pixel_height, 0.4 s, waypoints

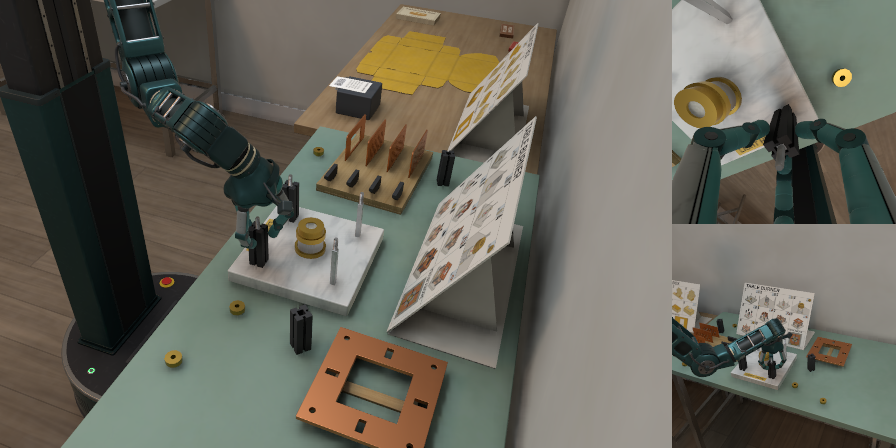R -108 664 805, 2 100 7, -98 4 -19, 35, tips 0 -28 151, 21 12 151, -23 13 152. Base. Camera 768, 3 62 78, 100 -5 0

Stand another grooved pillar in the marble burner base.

R257210150500500500510t500496501i507504502m496503501 B500500500
